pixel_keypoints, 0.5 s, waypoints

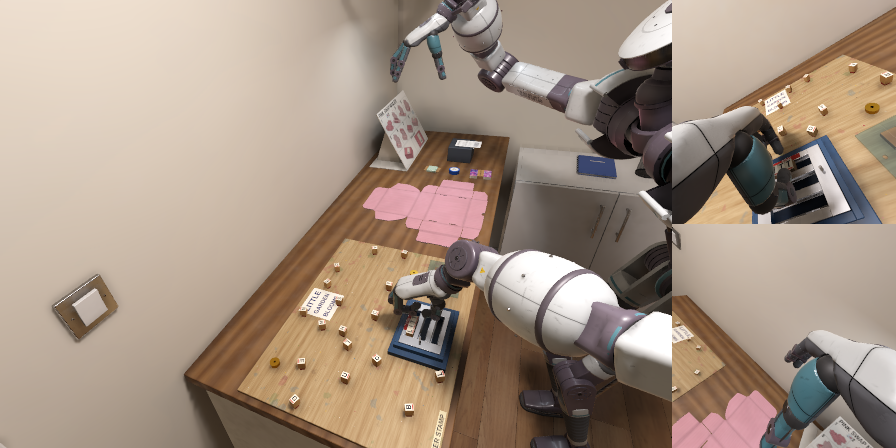R 260 -467 1137, 8 83 56, -98 -3 19, 119, tips 21 -14 152, 30 130 154, 6 130 155. L 201 231 916, 12 81 58, 94 11 -33, 14, tips 24 -34 133, 26 -83 136, 9 -54 93. Base. Camera 1644, -8 -83 -56

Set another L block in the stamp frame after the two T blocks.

R583213499 L608644367613696383595701367t500501500i500501500m500500500 B500500500
